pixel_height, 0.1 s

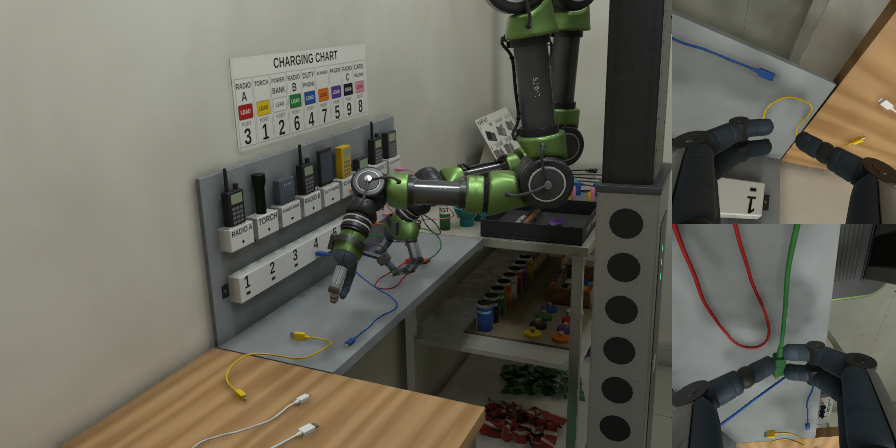R 121 604 1638, -11 97 -19, 86 0 -52, 6, tips 0 -16 128, 12 7 130, -12 6 131. L -34 534 1321, -31 95 2, -21 -4 -98, 21, tips 0 20 129, 12 -18 131, -12 -19 131. Base. Camera 646, -2 27 96, 100 6 0

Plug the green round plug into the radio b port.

R394251104499506499494t500507497i500494497m500492496 L334299112500500500501t500500500i500499500m500500500 B500500500
